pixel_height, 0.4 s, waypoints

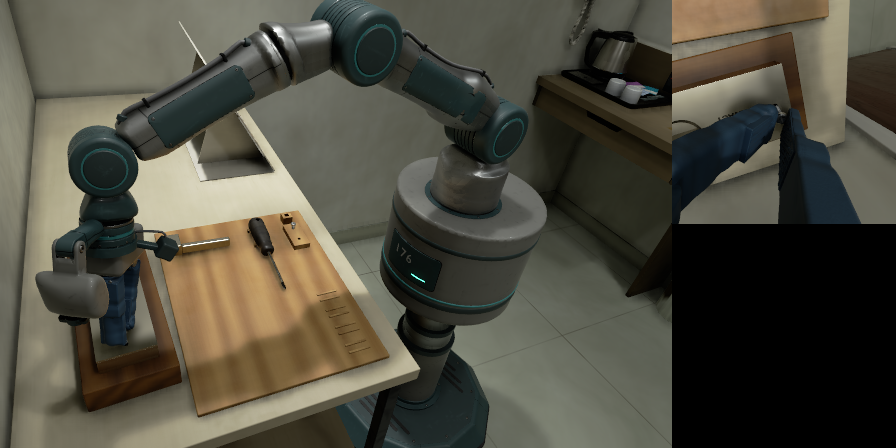R -249 555 451, 0 97 -26, -5 -26 -96, 8. Base. Camera 658, 7 59 80, 99 -11 0

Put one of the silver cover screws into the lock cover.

R115335098500500500492 B500500501
